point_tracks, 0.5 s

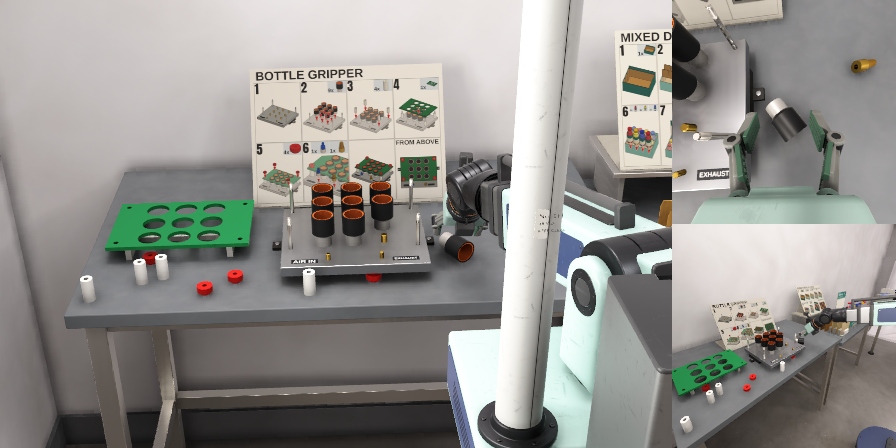R 232 8 1768, 1 33 94, 100 2 -2, 64. Camera 923, -3 -88 -48
0: (464.0, 205.5, 1.655)
1: (434.3, 226.8, 1.769)
2: (478.5, 227.7, 1.767)

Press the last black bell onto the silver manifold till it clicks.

0: (464.5, 207.7, 1.651)
1: (435.2, 227.2, 1.766)
2: (477.7, 225.7, 1.766)
